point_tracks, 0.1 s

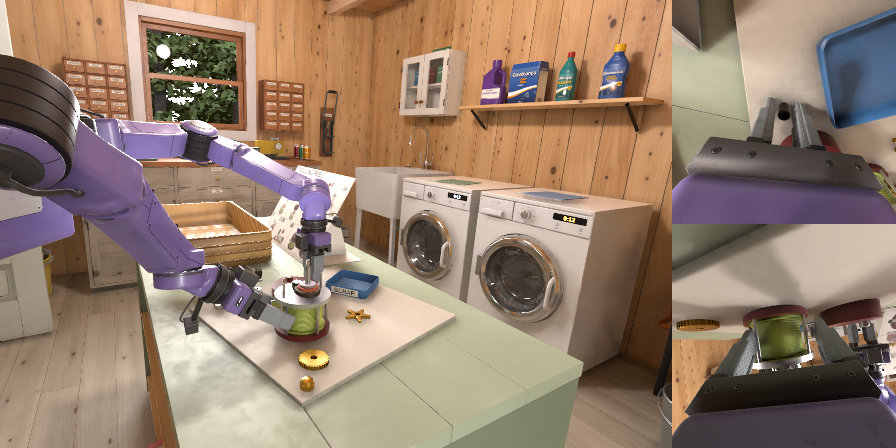R -115 170 741, 68 47 57, -53 -22 82, 80. L -61 135 1003, -4 97 23, 58 21 -79, 27. Base. Camera 394, 4 -97 -23
0: (223.8, 287.4, 0.673)
1: (286.8, 321.5, 0.700)
2: (265.8, 300.7, 0.781)
10: (312.8, 230.1, 0.976)
11: (316.6, 276.9, 0.985)
12: (307.1, 271.3, 1.022)
base: (0.000, 0.000, 0.000)

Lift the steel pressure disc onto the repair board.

0: (223.9, 287.5, 0.673)
1: (285.7, 320.4, 0.704)
2: (266.8, 301.5, 0.778)
10: (313.1, 224.9, 0.973)
11: (316.8, 271.9, 0.982)
12: (307.3, 266.5, 1.019)
